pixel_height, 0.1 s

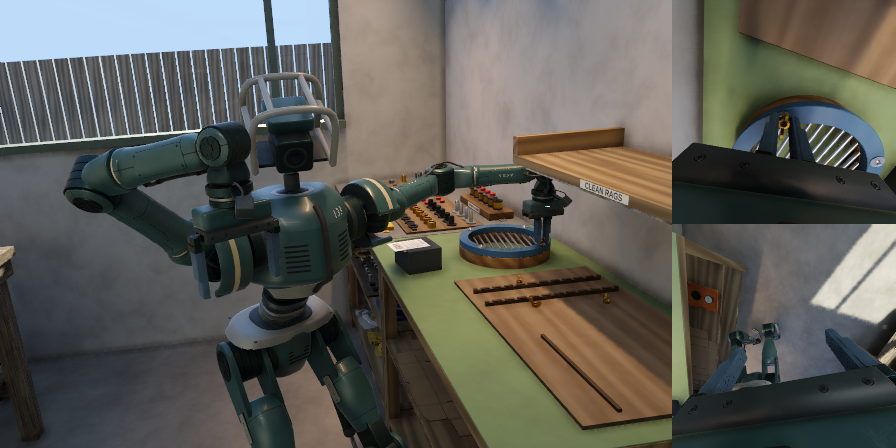R -168 308 779, 0 100 0, -80 0 -60, 110. L 589 546 1558, 1 100 0, -98 1 -20, 15. Base. Camera 623, -2 28 96, 100 7 0

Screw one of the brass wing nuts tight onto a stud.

R240278315 L541237078500476499531 B500500500
